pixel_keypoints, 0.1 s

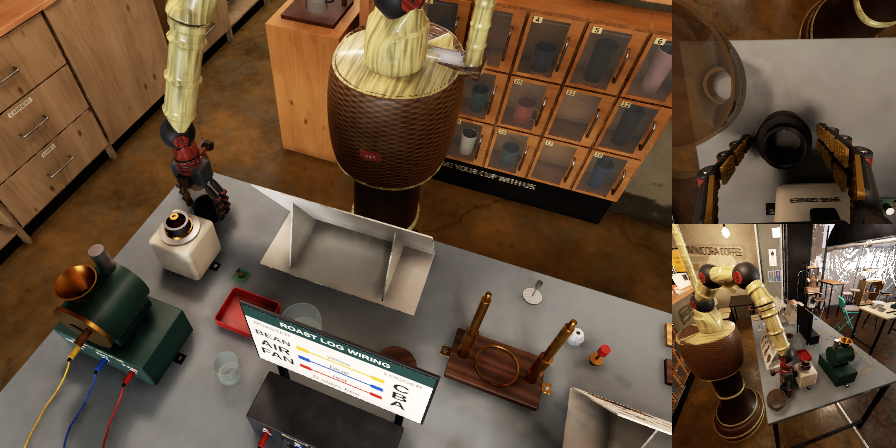R -365 -48 1371, 4 62 79, 93 27 -25, 100. Camera 1062, -2 -62 -78

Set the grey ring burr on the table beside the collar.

R357419485350456487387474485
